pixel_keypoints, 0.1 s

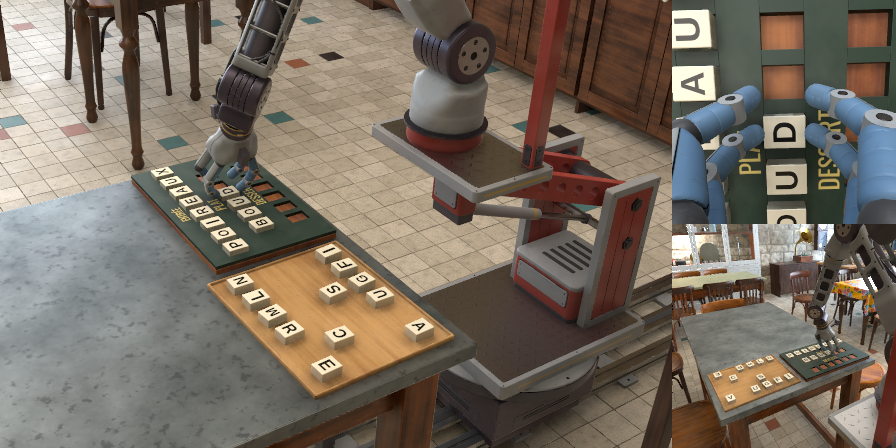R -219 -81 1839, -23 62 75, 84 -26 48, 34, tips 18 -25 146, 18 25 147, -18 25 147, -18 -25 146. Base. Camera 936, 4 -85 -52

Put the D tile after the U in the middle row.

R398376500377442500399433499t500501501i500501501m500496499r500503499 B500500500
